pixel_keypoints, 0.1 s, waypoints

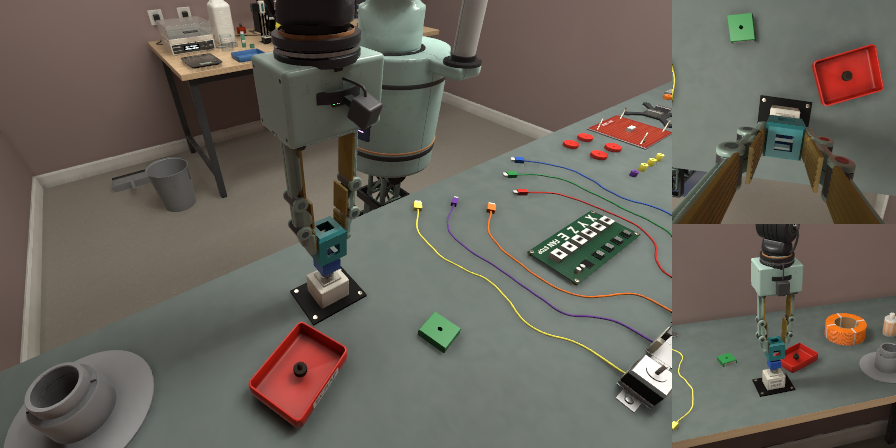R -16 7 507, 1 76 65, -84 36 -41, 46. Camera 487, -1 -77 -64

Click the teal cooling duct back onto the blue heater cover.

R486421533505512523473532532
